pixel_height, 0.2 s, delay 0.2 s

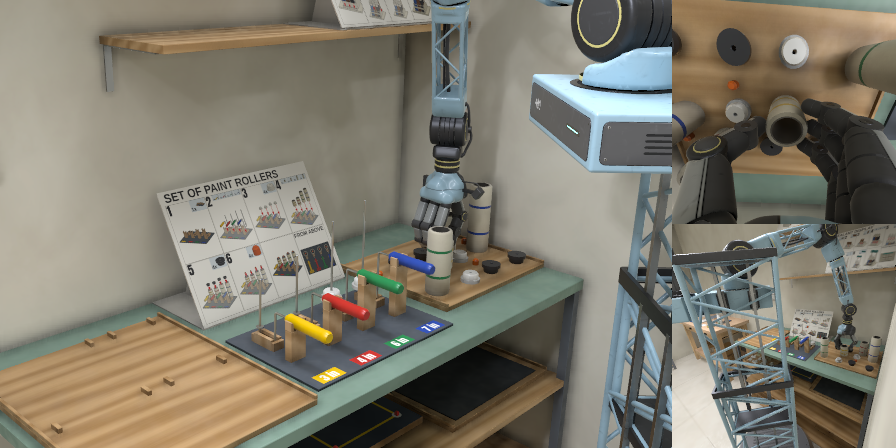R 270 662 1878, 0 100 0, -70 0 -71, 51, tips 0 -35 176, 30 31 177, 0 39 179, -30 30 178. Base. Camera 750, 0 32 95, 100 -1 0

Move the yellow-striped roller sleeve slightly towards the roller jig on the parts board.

R427236096500500500486t500502499i500502500m500492499r500503500 B500500500
